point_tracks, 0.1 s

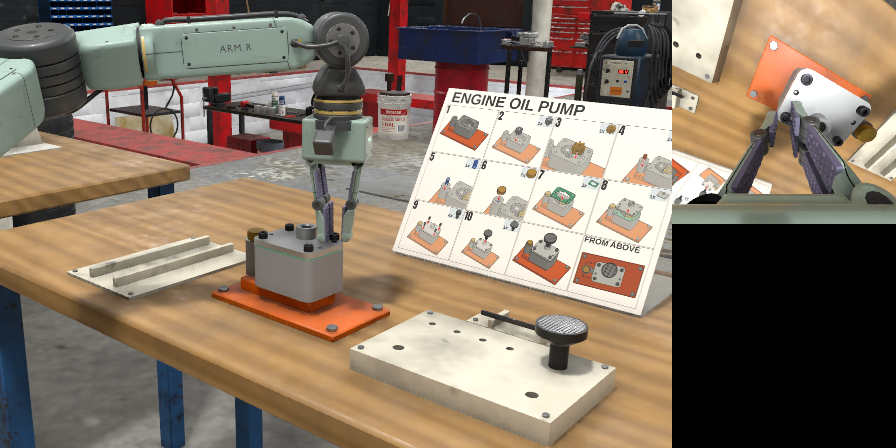R 0 4 1075, -1 96 27, -97 -7 22, 16. Base. Camera 420, 1 -96 -28
0: (336.6, 137.2, 1.043)
1: (348.5, 226.9, 1.071)
2: (322.3, 224.8, 1.079)
base: (0.000, 0.000, 0.000)

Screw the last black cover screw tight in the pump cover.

0: (336.8, 137.2, 1.042)
1: (348.2, 225.0, 1.080)
2: (322.4, 226.7, 1.070)
